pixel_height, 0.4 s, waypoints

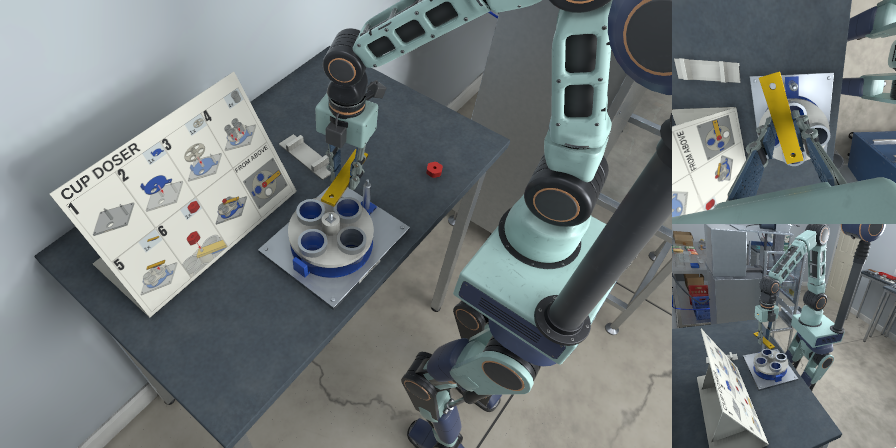R 15 807 713, -1 100 1, 89 1 -47, 28. Base. Camera 959, 0 81 59, 100 0 0

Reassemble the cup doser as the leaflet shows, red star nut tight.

R349190131500525499472
